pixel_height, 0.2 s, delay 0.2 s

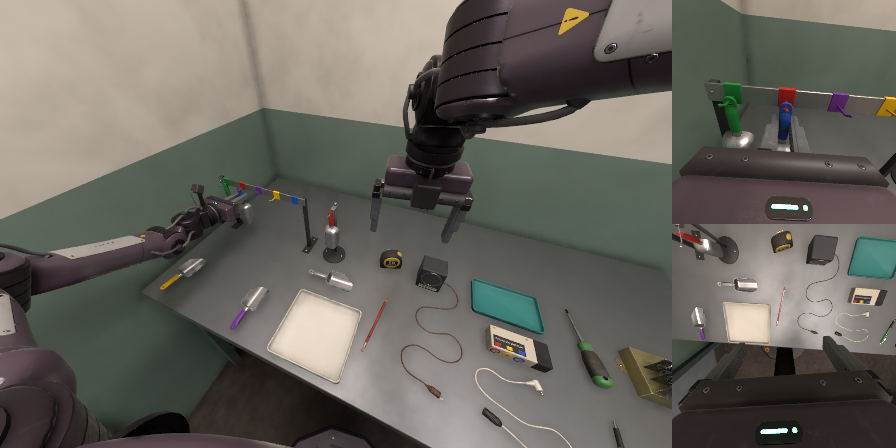R 128 267 283, 0 100 0, 97 0 -23, 110. L -330 455 647, 39 15 91, 92 0 -39, 14. Base. Camera 638, 0 67 74, 100 0 0

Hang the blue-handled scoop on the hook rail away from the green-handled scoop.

R409228371 L235197191479500509486 B500500500
